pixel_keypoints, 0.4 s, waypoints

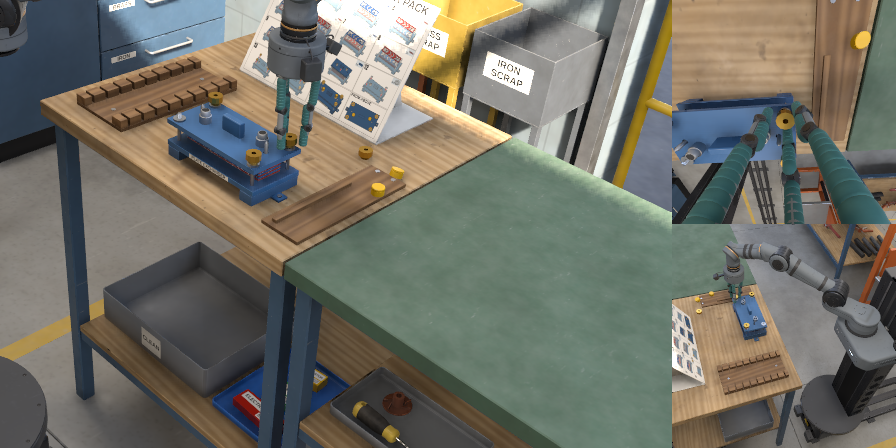R -85 -160 1721, -10 82 56, 99 12 0, 35. Base. Camera 1812, 10 -82 -57

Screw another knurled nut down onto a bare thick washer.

R458281498443376488463363510 B500500500
